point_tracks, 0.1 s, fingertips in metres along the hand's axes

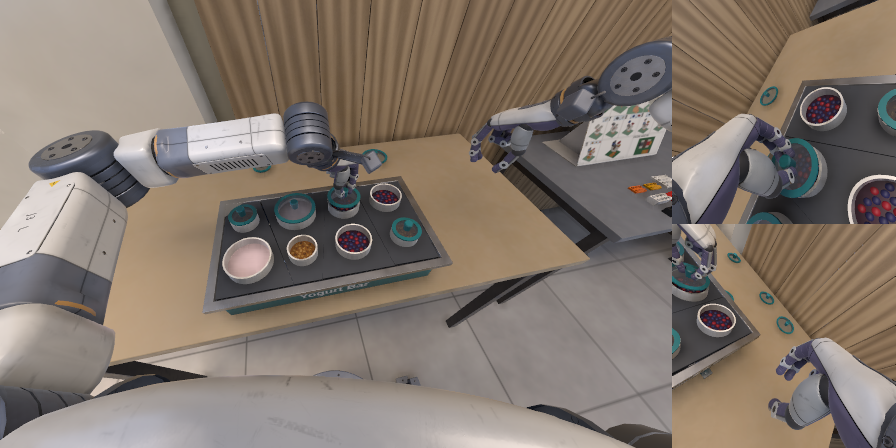R 332 -138 491, -1 62 78, -52 -67 53, 33, tips 15 23 124, 23 71 125, 6 71 125, -10 40 66, -21 39 59. L 20 -80 548, 0 62 78, -48 69 -55, 10, tips 15 -34 124, 24 -58 125, 7 -60 125, -10 -42 56, -22 -41 51. Base. Camera 533, 0 -62 -78
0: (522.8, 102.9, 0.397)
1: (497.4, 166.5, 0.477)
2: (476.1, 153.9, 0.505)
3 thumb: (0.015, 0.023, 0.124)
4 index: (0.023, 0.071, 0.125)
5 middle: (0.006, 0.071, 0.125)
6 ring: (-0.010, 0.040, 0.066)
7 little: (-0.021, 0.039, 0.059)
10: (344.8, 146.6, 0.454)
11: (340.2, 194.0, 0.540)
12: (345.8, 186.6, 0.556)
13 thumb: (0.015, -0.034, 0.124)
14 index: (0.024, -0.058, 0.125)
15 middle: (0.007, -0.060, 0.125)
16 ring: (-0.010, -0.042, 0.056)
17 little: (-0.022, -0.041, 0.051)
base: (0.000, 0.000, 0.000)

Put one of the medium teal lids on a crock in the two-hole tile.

0: (522.9, 102.7, 0.397)
1: (497.5, 166.4, 0.476)
2: (476.1, 153.8, 0.504)
10: (344.6, 151.2, 0.461)
11: (341.1, 196.0, 0.550)
12: (344.8, 191.0, 0.561)
13 thumb: (0.017, -0.047, 0.120)
14 index: (0.022, -0.051, 0.122)
15 middle: (0.006, -0.054, 0.122)
16 ring: (-0.011, -0.042, 0.056)
17 little: (-0.021, -0.041, 0.051)
